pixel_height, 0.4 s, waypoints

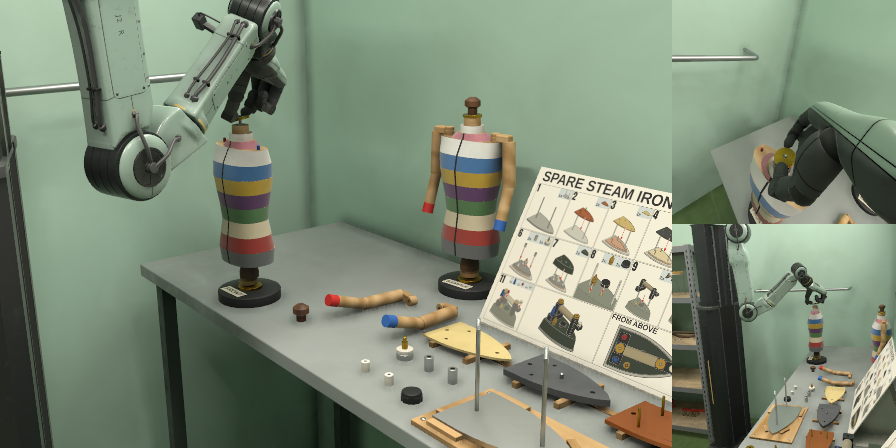R -187 247 1608, -36 92 17, 38 -2 93, 17, tips 23 31 129, 24 80 131, 8 53 82, -14 49 73. Base. Camera 598, -1 27 96, 100 2 0

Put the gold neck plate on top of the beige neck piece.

R238120350500500500497t501502499i500497499m500500500r500500500 B500500500
